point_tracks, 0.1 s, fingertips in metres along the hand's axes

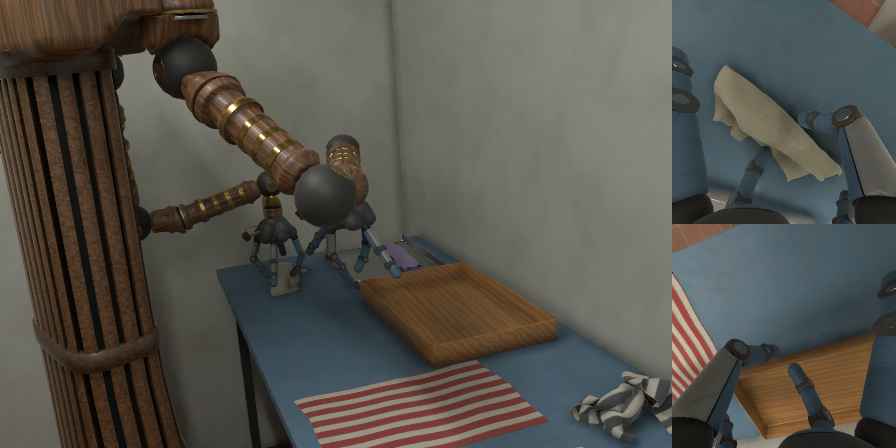R 37 106 1652, 7 96 27, 71 -24 66, 24, tips 0 -22 179, 146 0 157, 0 22 179, -144 0 159. L -176 150 2146, 8 96 26, -100 7 4, 61, tips 0 40 179, 146 0 158, 0 -40 179, -146 0 158. Base. Camera 725, -8 -96 -26
0: (347.0, 219.1, 1.620)
1: (344.1, 269.8, 1.637)
2: (356.8, 264.7, 1.666)
3 thumb: (0.000, -0.022, 0.179)
4 index: (0.146, 0.000, 0.157)
5 middle: (0.000, 0.022, 0.179)
6 ring: (-0.144, 0.000, 0.159)
10: (274.5, 234.1, 2.115)
11: (265.7, 271.9, 2.148)
12: (291.5, 270.0, 2.145)
13 thumb: (0.000, 0.040, 0.179)
14 index: (0.146, 0.000, 0.158)
15 middle: (0.000, -0.040, 0.179)
16 ring: (-0.146, 0.000, 0.158)
base: (0.000, 0.000, 0.000)

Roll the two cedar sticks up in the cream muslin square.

0: (347.0, 219.1, 1.620)
1: (344.1, 269.8, 1.637)
2: (356.7, 264.7, 1.666)
5 middle: (0.000, 0.022, 0.178)
6 ring: (-0.146, 0.000, 0.157)
10: (274.8, 237.2, 2.117)
11: (266.1, 274.9, 2.150)
12: (291.7, 273.0, 2.147)
13 thumb: (0.000, 0.041, 0.179)
base: (0.000, 0.000, 0.001)
